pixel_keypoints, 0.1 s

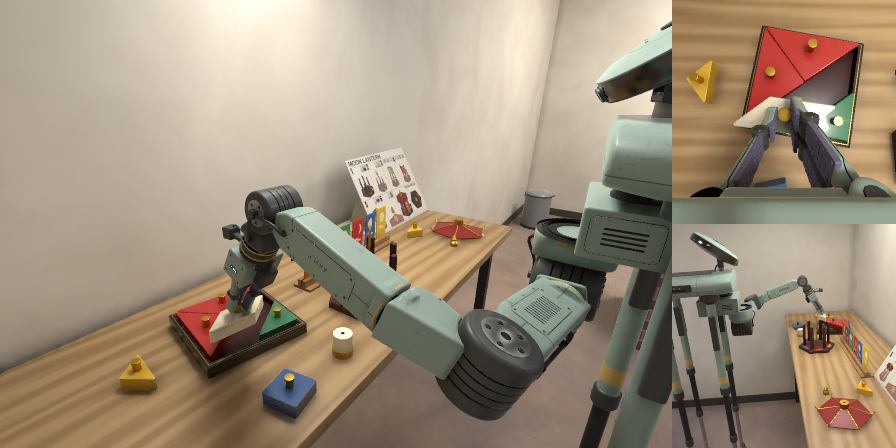R -191 150 739, -38 71 60, 64 -26 72, 16. Base. Camera 517, 0 -94 -34

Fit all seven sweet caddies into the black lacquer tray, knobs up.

R417554502396617507409608501 B500500500
